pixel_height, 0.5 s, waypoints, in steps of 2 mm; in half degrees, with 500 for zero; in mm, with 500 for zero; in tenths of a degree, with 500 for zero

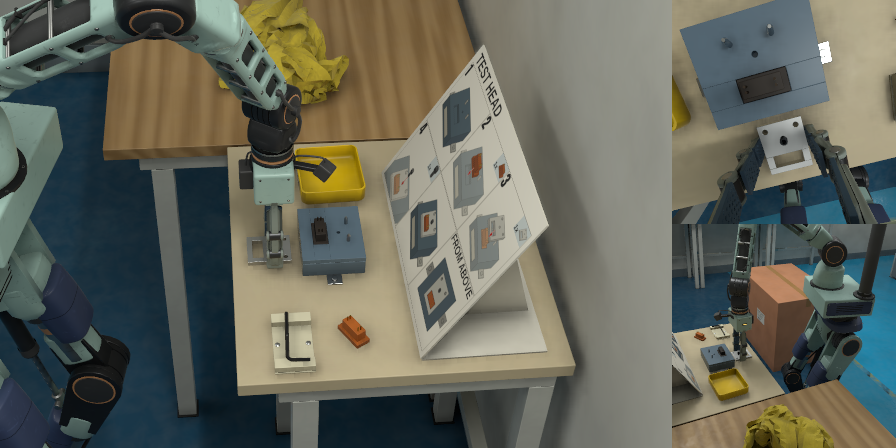R -66 1261 1284, 0 100 0, 10 0 -100, 57. Base. Camera 2082, 2 69 73, 100 -3 0

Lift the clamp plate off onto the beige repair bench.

R273242410500500500511 B500500500
